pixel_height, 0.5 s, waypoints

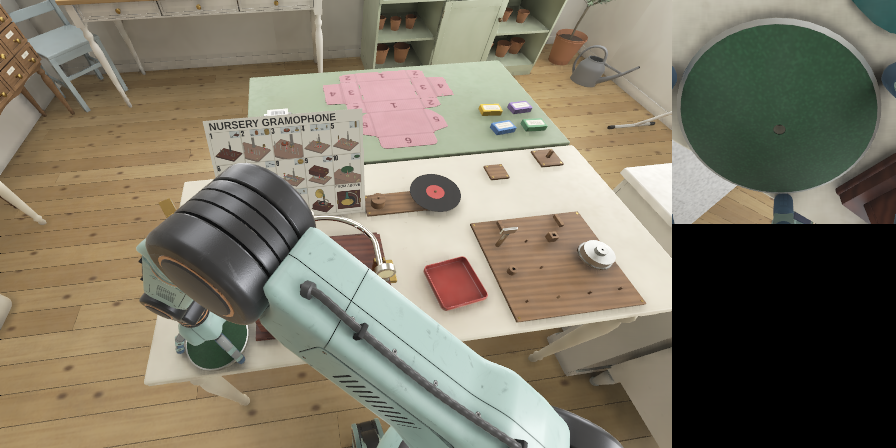R -276 748 220, 0 100 1, 94 0 35, 142, tips 0 -85 145, 70 39 146, -69 39 147. Base. Head -8 54. Camera 759, 0 81 59, 100 0 0

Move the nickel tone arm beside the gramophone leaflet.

R213331043t500497498i506505497m494504497 E499500
